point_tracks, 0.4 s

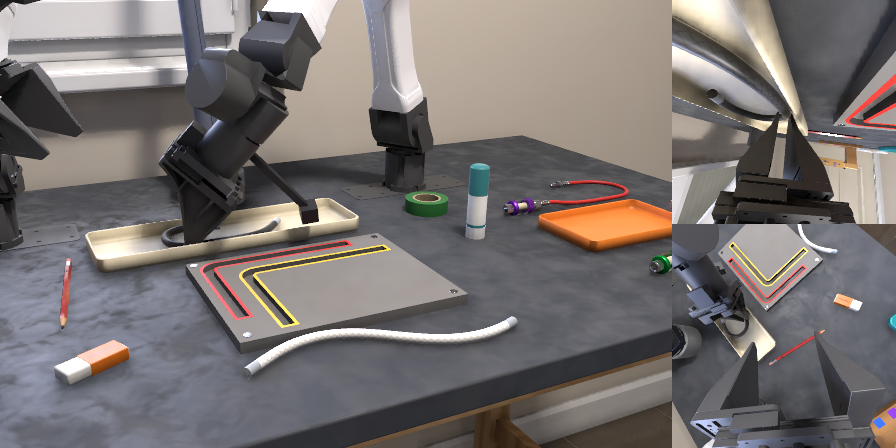R -280 -88 721, 60 76 26, -9 39 -92, 75. L -172 18 884, -67 71 23, 5 35 -94, 13. Camera 337, 1 -94 -34
0: (-33.4, 35.7, 0.690)
1: (74.3, 122.6, 0.765)
2: (31.7, 149.1, 0.678)
10: (257.7, 167.1, 0.857)
11: (192.4, 243.0, 0.868)
12: (195.9, 233.1, 0.899)

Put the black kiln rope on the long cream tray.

0: (-33.4, 35.6, 0.690)
1: (74.3, 122.5, 0.765)
2: (31.7, 149.0, 0.678)
10: (256.6, 166.5, 0.855)
11: (190.4, 244.1, 0.861)
12: (195.2, 231.3, 0.902)
